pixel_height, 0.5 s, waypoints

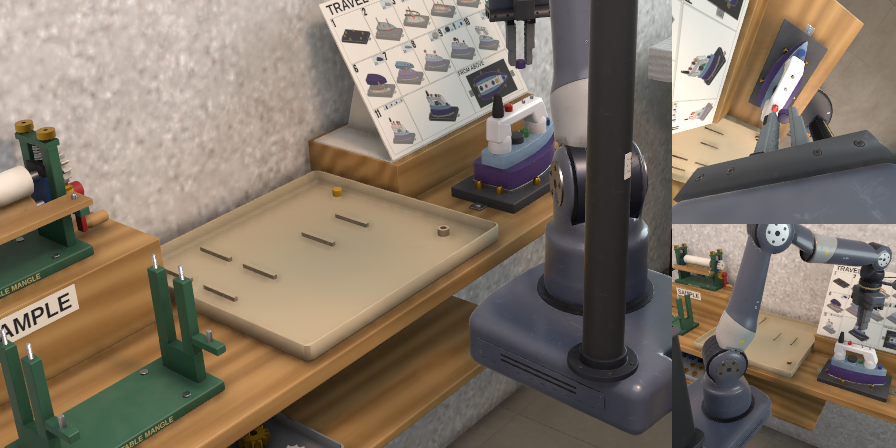R 273 610 1867, 0 100 -1, 100 0 6, 17. Base. Camera 850, -3 44 90, 100 8 0

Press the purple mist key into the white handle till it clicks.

R522081188500501500492 B500500500
